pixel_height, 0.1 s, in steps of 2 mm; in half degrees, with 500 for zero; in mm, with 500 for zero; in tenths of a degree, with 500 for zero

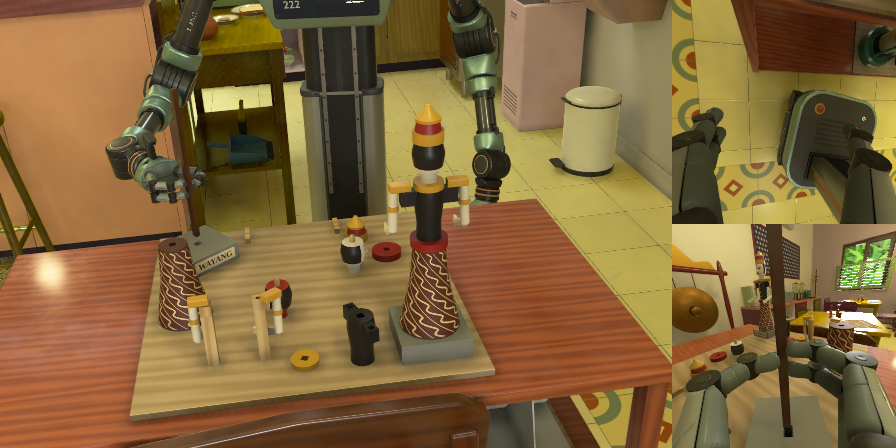R -306 586 1292, 68 0 -73, -73 0 -68, 4, tips 0 -12 129, 12 9 130, -12 9 130. L 296 992 1677, -16 95 -27, -98 -19 -7, 126, tips 0 75 145, 12 -74 147, -12 -74 147. Base. Camera 1571, -3 46 89, 100 6 0

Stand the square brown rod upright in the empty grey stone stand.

R191194487500500500496t500517489i500485492m500485492 L477256289500500500500 B500500500
